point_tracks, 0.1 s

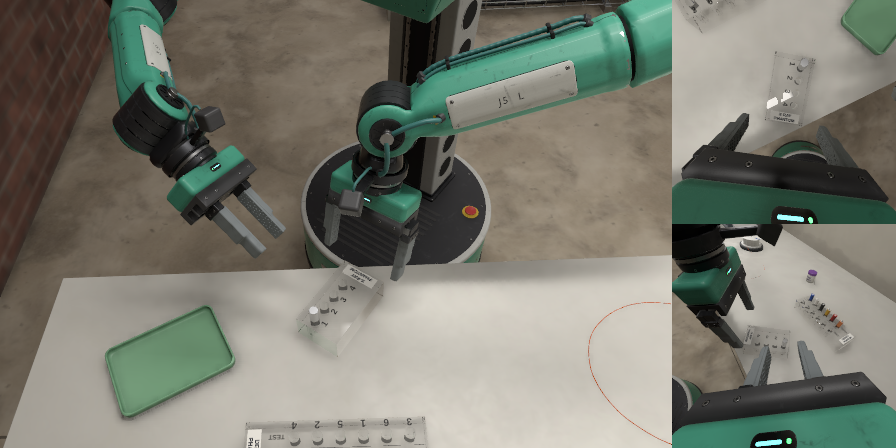R -92 17 705, 69 72 8, -43 49 -76, 40. L 39 40 760, -11 78 62, -82 -42 39, 100. Camera 706, -4 -63 -77
0: (198.8, 168.9, 0.696)
1: (275.8, 224.9, 0.728)
2: (251.4, 248.3, 0.683)
10: (375.8, 180.7, 0.686)
11: (328.0, 233.2, 0.783)
12: (399.8, 271.2, 0.736)

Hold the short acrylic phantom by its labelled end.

0: (206.8, 189.7, 0.713)
1: (286.4, 239.7, 0.730)
2: (259.1, 265.7, 0.690)
10: (376.2, 180.6, 0.686)
11: (328.3, 233.1, 0.783)
12: (400.0, 271.1, 0.736)
